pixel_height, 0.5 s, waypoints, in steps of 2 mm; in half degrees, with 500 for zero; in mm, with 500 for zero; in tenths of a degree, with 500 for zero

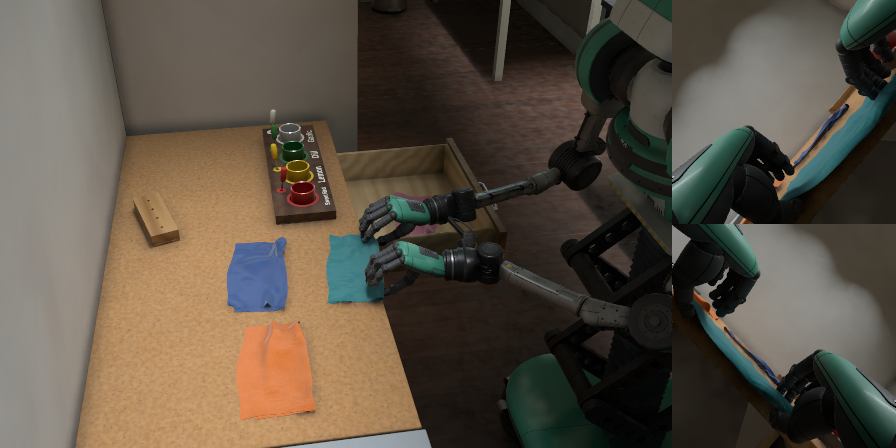R 60 956 1355, -78 62 -11, -56 -77 -31, 14, tips 15 31 124, 21 60 125, 4 60 125, -13 61 121, -27 61 109. L 64 937 1189, -77 62 -12, 63 75 -17, 27, tips 15 -16 124, 21 -57 126, 4 -59 125, -12 -59 122, -28 -60 109. Base. Camera 1763, -1 56 83, 100 1 0

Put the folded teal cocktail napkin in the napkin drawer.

R371239403500500500486t500507500i500490500m500491500r500490500l500490500 L376282410500500500491t500500500i500510499m500510500r500510500l501510500 B500501500
